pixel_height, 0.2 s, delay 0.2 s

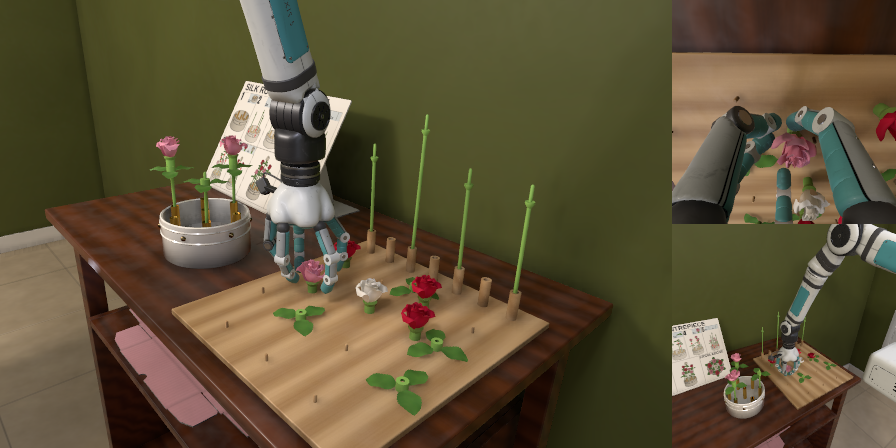R -46 371 724, 1 100 0, 98 -1 -20, 80, tips 0 -18 146, 17 -6 146, 37 51 147, -37 51 147, -17 -6 147. Base. Camera 418, 1 37 93, 100 -3 0

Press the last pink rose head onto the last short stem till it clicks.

R304269047500497500481t500478500i521493500m487481500r514481500l479493500 B500500500
